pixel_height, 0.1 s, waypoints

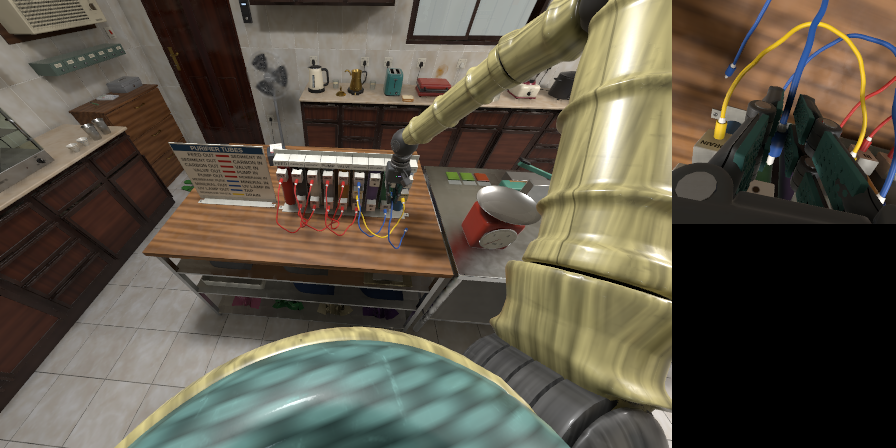R 223 592 680, 0 100 0, -100 0 8, 13. Base. Head -17 48. Camera 827, 0 74 67, 100 0 0

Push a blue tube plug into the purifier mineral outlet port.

R391195236499500485487 B500500500 E498499
